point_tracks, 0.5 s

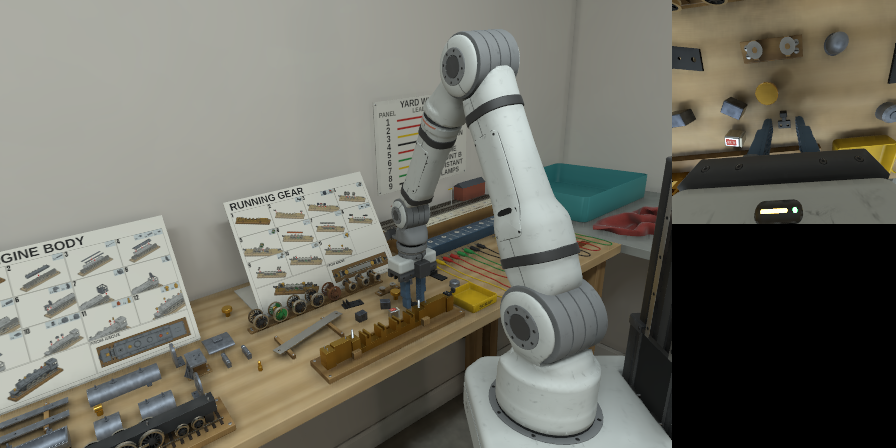R 187 183 1044, 9 94 33, 85 -24 47, 32. Base. Camera 1403, -9 -94 -33
0: (411.0, 253.3, 1.004)
1: (404.2, 302.5, 1.031)
2: (420.8, 295.4, 1.056)
base: (0.000, 0.000, 0.000)

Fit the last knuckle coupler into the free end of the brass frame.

0: (411.0, 253.3, 1.004)
1: (409.4, 300.3, 1.039)
2: (415.8, 297.5, 1.048)
